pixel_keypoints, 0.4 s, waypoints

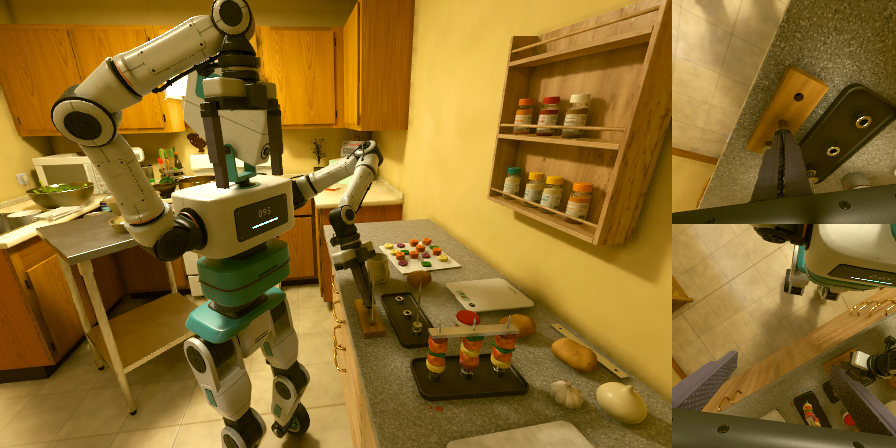R -162 -95 589, 2 94 33, 54 -29 79, 128. L 97 226 886, 31 95 1, 73 -24 64, 4. Base. Camera 1487, -2 -94 -33

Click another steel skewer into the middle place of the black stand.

R408327500 L534527475549585473545588479 B500500500
